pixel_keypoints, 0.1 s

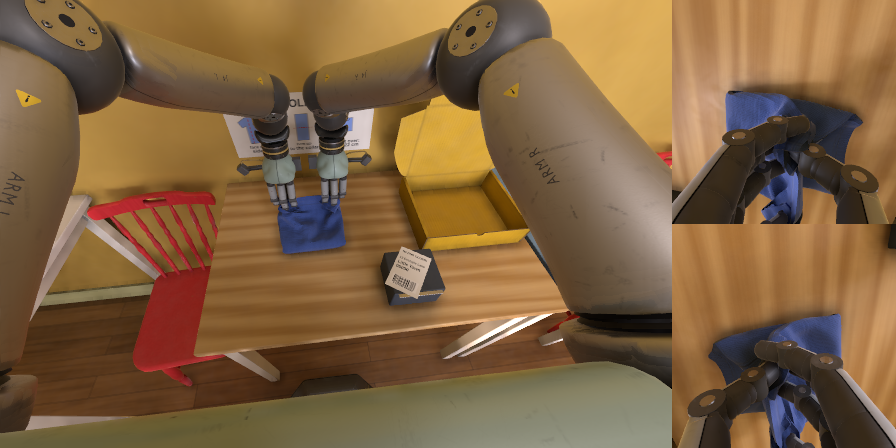R -9 -72 708, 1 72 69, 13 69 -72, 4, tips 0 -12 143, 23 -15 139, 0 10 148, -23 -3 145. L -136 -58 697, 1 72 69, -11 -69 72, 1, tips 0 11 142, 23 12 140, 0 -8 148, -23 0 145. Base. Head -6 53. Camera 624, 0 -60 -80

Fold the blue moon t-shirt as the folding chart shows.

R495402501495457497496463505t500523486i500499499m500479491r500488493 L442409502449464497449469505t500476486i500503498m500521489r500512493 B500500500 E500500
